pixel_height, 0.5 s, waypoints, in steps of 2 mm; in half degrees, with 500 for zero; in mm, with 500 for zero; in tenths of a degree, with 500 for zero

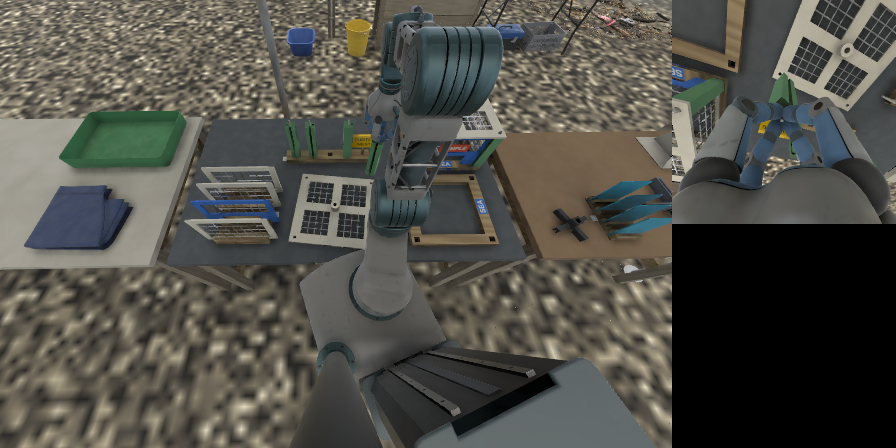R 139 528 577, -1 100 1, -89 -1 45, 3, tips 0 -14 156, 10 0 154, 0 8 156, -11 0 156. Base. Camera 1533, 0 90 44, 100 0 0

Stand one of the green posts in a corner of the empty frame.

R432157503499546499497t500526482i469498476m500466472r536498472
